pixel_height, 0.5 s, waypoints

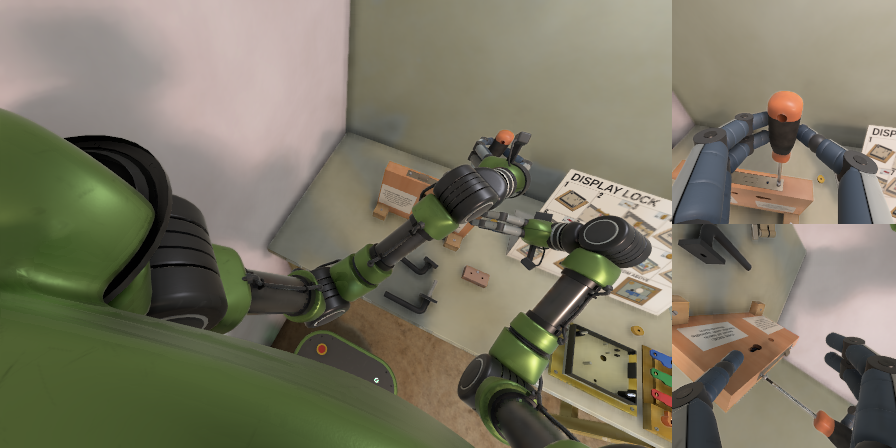R 356 593 329, -78 41 47, -56 -79 -24, 90, tips 0 -54 145, 12 53 147, -12 53 146. L 352 450 429, 34 33 88, 93 3 -37, 25, tips 0 20 143, 12 -22 146, -12 -21 147. Base. Camera 825, 0 88 48, 100 0 0

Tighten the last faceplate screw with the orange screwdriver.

R480221232500500499501t500500500i500500500m500500500 L500149379503435499486t500473487i500526488m500526489 B500500500
